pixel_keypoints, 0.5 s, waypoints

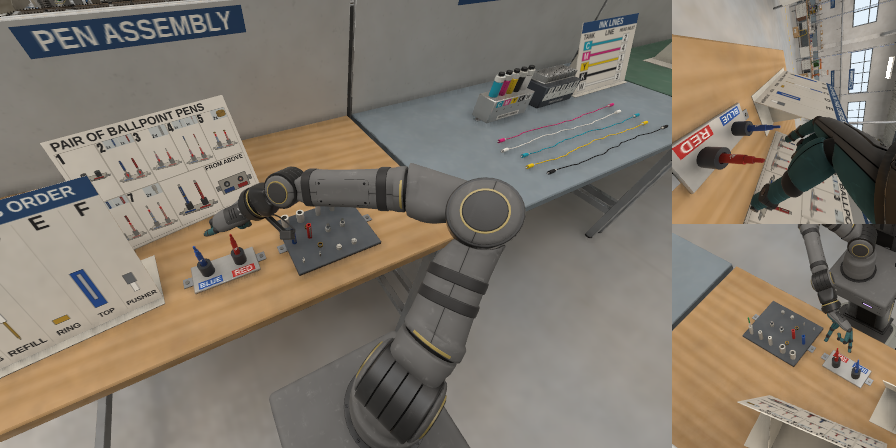R -241 11 635, -34 20 92, -89 24 -38, 54, tips 13 -5 104, 12 85 105, 6 37 62. Base. Camera 614, 0 -67 -74

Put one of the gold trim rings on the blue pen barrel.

R396483506411498503381508508t500508494i500494498m500500500 B500500500
